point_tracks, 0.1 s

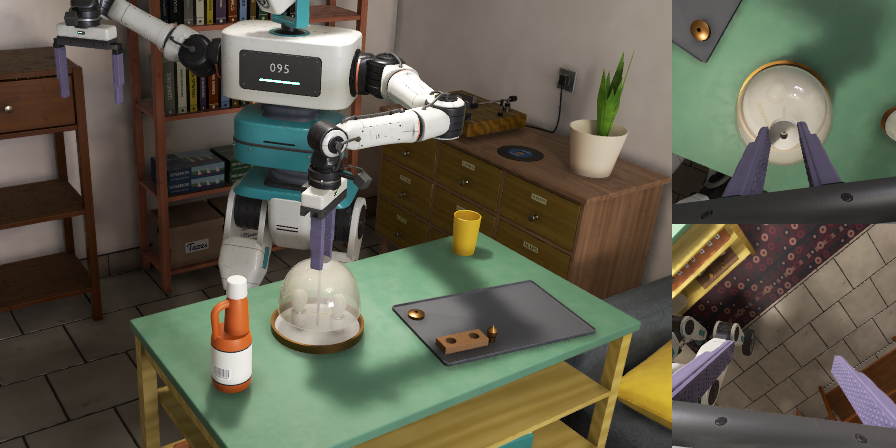R -581 -307 1890, -5 91 42, -97 -14 18, 128. L -30 72 1633, -5 91 42, -38 37 -85, 36. Base. Camera 914, 5 -91 -42
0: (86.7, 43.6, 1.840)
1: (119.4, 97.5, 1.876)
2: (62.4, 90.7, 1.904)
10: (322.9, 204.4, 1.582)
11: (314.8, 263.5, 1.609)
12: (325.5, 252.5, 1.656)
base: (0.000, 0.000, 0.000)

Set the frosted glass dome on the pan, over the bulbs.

0: (86.7, 43.5, 1.840)
1: (119.4, 97.5, 1.877)
2: (62.4, 90.6, 1.904)
10: (322.8, 205.7, 1.584)
11: (315.4, 264.1, 1.613)
12: (324.9, 254.4, 1.655)
